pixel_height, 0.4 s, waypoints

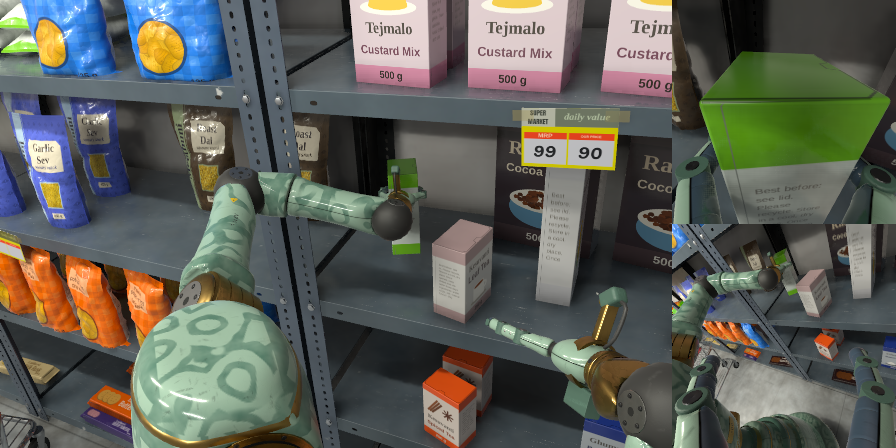R 159 393 441, -21 35 91, 92 37 7, 83, tips 0 -50 96, 0 49 97. L 77 506 996, 20 18 96, 98 0 -20, 49, tips 0 29 96, 0 -31 97. Camera 697, -5 49 87, 99 10 0

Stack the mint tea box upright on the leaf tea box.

R541332305 L408152281500520500484t500475494i500540484
